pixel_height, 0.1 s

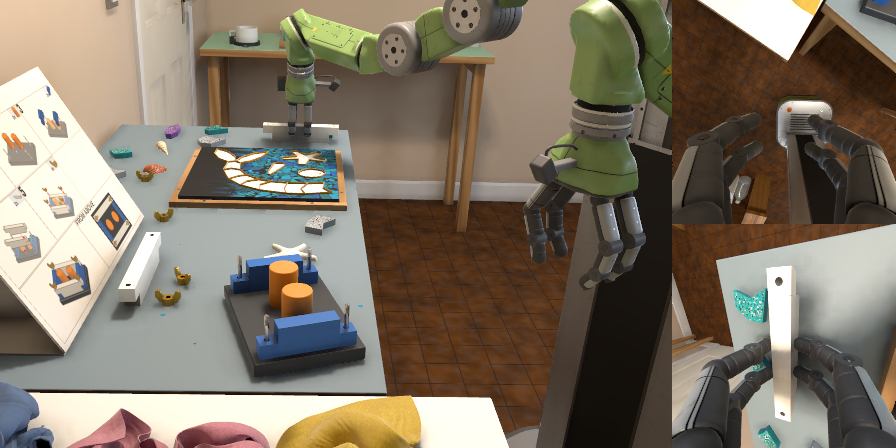R -70 463 1624, -1 94 34, 1 34 -94, 21, tips 18 -19 147, 18 18 147, -18 18 147, -18 -19 147. L 279 343 695, 0 100 0, -53 0 85, 51, tips 18 34 147, 18 -34 147, -18 -34 147, -18 34 147. Base. Camera 500, 1 40 91, 100 -3 0

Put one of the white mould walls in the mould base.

R299126036500500500482t500517495i500480491m500482492r500518492 L573260156500500500501t500500500i500500500m500500500r500500500 B500500500
